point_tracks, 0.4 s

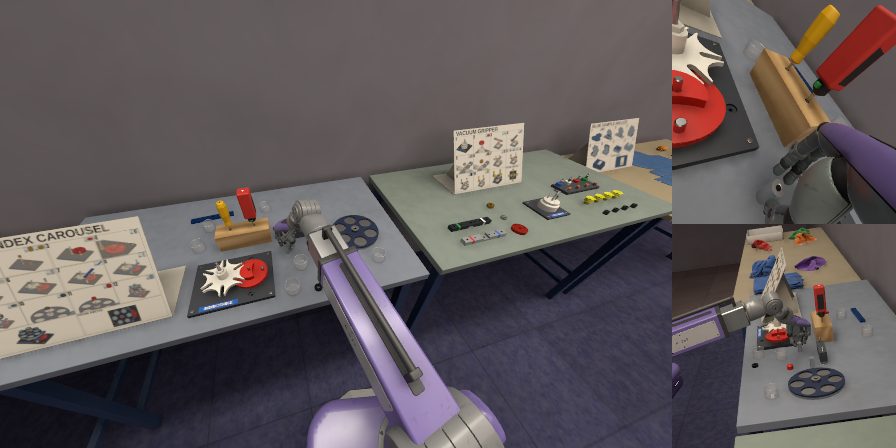R -181 76 816, 0 74 67, -79 -41 46, 24, tips 15 28 121, 23 67 123, 6 66 123, -8 31 78, -18 32 70. Base. Camera 644, 0 -74 -67
0: (279.9, 218.9, 0.736)
1: (289.6, 246.5, 0.806)
2: (281.3, 241.1, 0.826)
3: (0.015, 0.028, 0.121)
4: (0.023, 0.067, 0.123)
5: (0.006, 0.066, 0.123)
6: (-0.008, 0.031, 0.078)
7: (-0.018, 0.032, 0.070)
base: (0.000, 0.000, 0.000)

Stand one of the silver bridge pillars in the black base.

0: (280.0, 219.6, 0.737)
1: (288.7, 246.5, 0.810)
2: (282.4, 242.3, 0.825)
3: (0.015, 0.032, 0.122)
4: (0.023, 0.061, 0.122)
5: (0.006, 0.059, 0.123)
6: (-0.009, 0.031, 0.077)
7: (-0.018, 0.033, 0.070)
